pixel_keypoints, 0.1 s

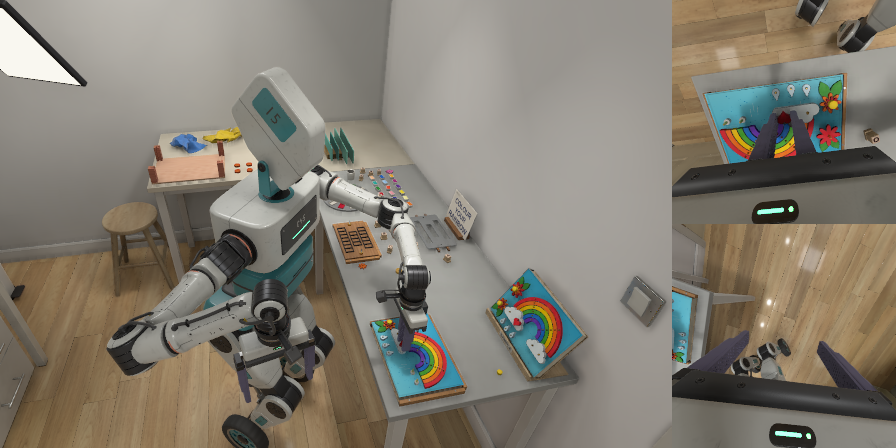R -125 346 930, -2 80 59, -91 22 -34, 128. L 197 343 1240, -2 80 60, -23 -58 78, 24. Base. Camera 1064, 2 -81 -59

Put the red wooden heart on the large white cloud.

R439684500 L572634502565671494567680510 B500500500
